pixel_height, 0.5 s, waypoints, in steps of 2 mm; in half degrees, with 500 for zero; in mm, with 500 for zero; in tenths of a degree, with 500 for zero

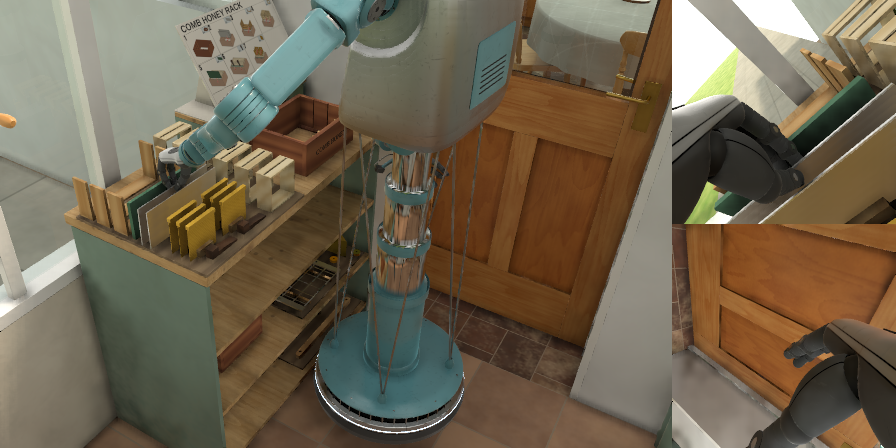R 340 1076 1743, 72 52 -46, 37 27 89, 96, tips 15 -12 123, 21 106 124, 4 106 125. L -371 907 1413, -16 98 10, 84 18 -51, 0, tips 15 -39 124, 24 -53 125, 6 -53 125. Base. Camera 1822, 2 58 81, 100 -3 0

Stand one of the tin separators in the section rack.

R438179373 L173181462497500496500t501488496i498507497m500506497
